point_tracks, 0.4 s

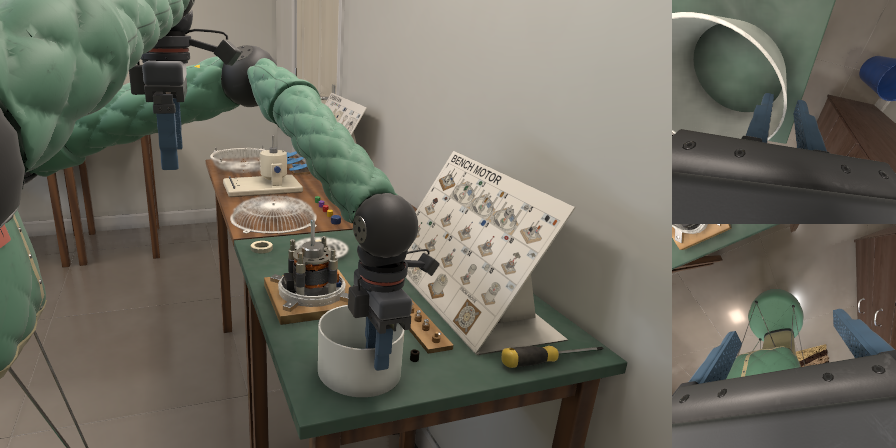R -228 -103 744, -3 94 35, 22 35 -91, 110. L 62 196 802, -3 93 35, 30 35 -89, 26. Camera 540, 3 -94 -35
0: (164.3, 59.2, 0.702)
1: (174.0, 139.5, 0.803)
2: (168.4, 160.3, 0.685)
10: (380.8, 282.1, 0.760)
11: (382.0, 362.5, 0.782)
12: (370.6, 345.2, 0.823)

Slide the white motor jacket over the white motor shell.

0: (163.6, 59.0, 0.702)
1: (173.4, 139.3, 0.803)
2: (167.7, 160.2, 0.685)
10: (380.0, 284.8, 0.762)
11: (378.0, 359.9, 0.795)
12: (373.1, 352.3, 0.813)
